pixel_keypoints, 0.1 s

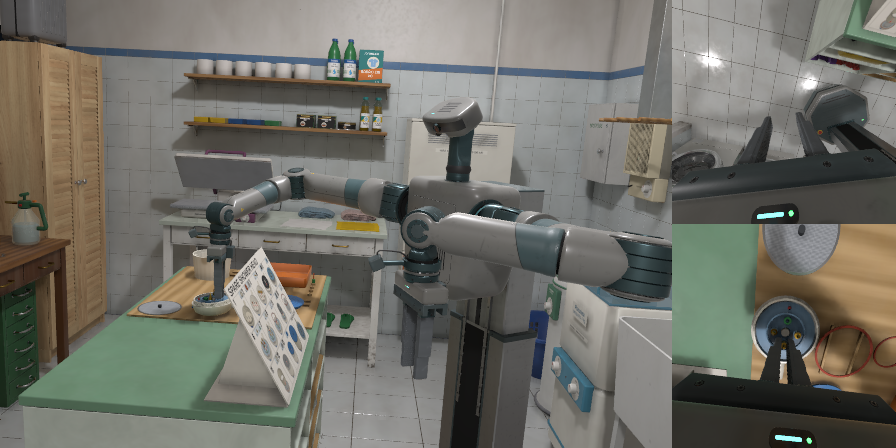R -372 222 1823, -5 98 18, 7 -18 98, 10. L 143 261 1053, -5 98 18, -29 -19 94, 44. Base. Camera 640, 5 -98 -18

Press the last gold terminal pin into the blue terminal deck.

R384549500383605503384602497 L581616500 B500500500
